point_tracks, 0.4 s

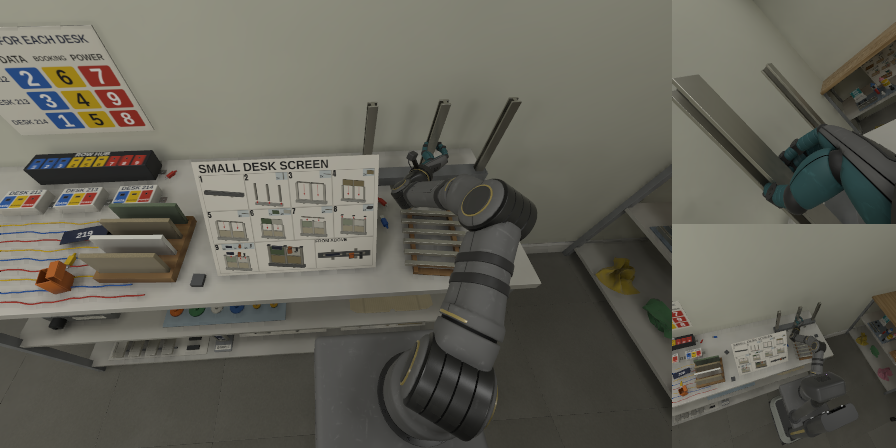R 288 -238 855, -2 -81 59, 100 -1 2, 14, tips 13 24 104, 17 51 105, 3 50 104. Base. Camera 694, 0 -59 -81
0: (440.5, 171.8, 0.784)
1: (425.3, 143.8, 0.855)
2: (436.5, 143.8, 0.855)
3: (0.013, 0.024, 0.104)
4: (0.017, 0.051, 0.105)
5: (0.003, 0.050, 0.104)
base: (0.000, 0.000, 0.000)

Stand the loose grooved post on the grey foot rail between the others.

0: (440.1, 172.3, 0.785)
1: (424.2, 144.3, 0.856)
2: (436.8, 144.3, 0.857)
3: (0.014, 0.022, 0.104)
4: (0.018, 0.054, 0.105)
5: (0.003, 0.054, 0.104)
